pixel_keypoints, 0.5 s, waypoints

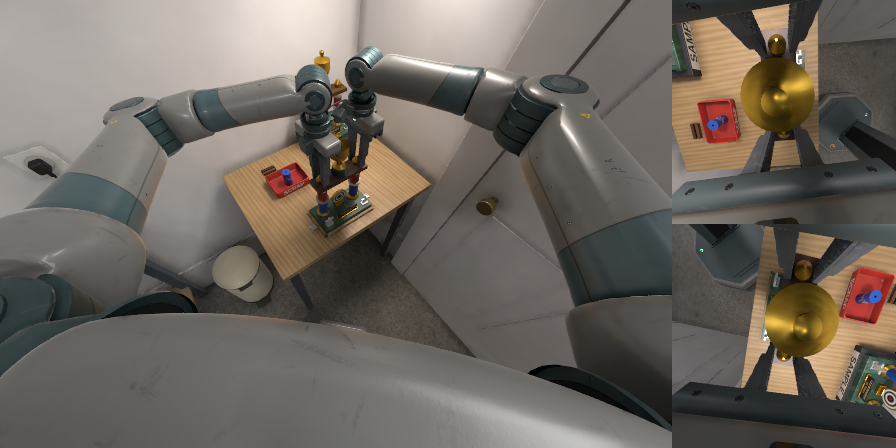R 65 -205 714, 0 51 86, -63 -66 40, 34. L -46 -138 674, 0 51 86, 63 67 -39, 34. Base. Camera 730, 0 -51 -86

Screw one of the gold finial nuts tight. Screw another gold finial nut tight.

R522353500523403514517402486 L481383500487430515481430485 B500500500
